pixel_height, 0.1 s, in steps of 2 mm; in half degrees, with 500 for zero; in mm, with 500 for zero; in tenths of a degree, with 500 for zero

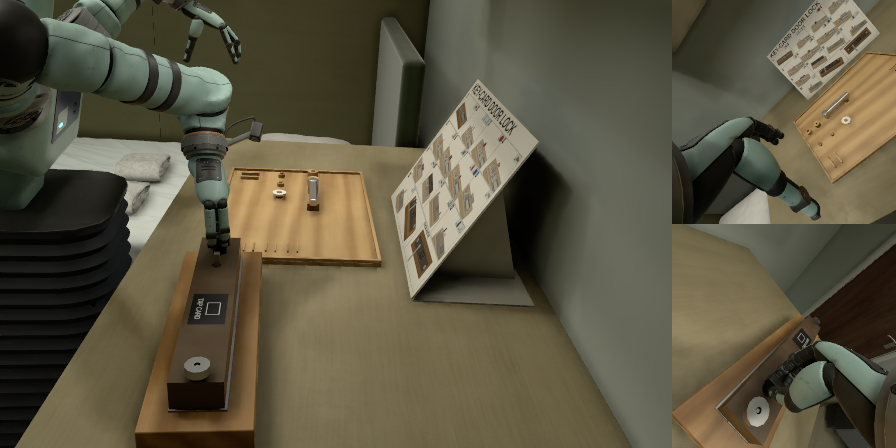R -149 401 816, 2 100 6, 17 6 -98, 7, tips 14 31 103, 20 50 106, 4 49 105. L -246 242 1330, 0 100 0, -99 0 -12, 81, tips 13 10 103, 18 -89 104, 3 -90 105. Base. Camera 1327, 2 41 91, 100 -5 0

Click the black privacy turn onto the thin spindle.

R217236463500500500499t501499500 L210058542500500500500 B500500500
